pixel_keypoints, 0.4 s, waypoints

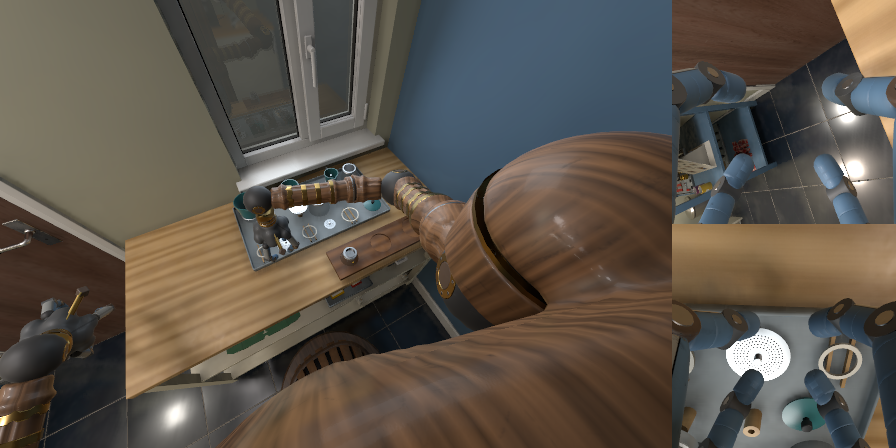R -220 88 877, 1 55 83, -96 -22 16, 61, tips 0 -40 179, 41 0 179, 0 40 179, -40 0 179. L -760 291 649, -63 12 76, 67 -41 62, 90, tips 0 55 179, 54 0 179, 0 -55 179, -54 0 179. Base. Head -29 57. Camera 858, 0 -55 -84

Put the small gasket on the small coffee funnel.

R415509523435537521414529521t500500500i500500500m500500500r499500500 L226664499266629503209671495i500500500m500500500r500500500 B500500500
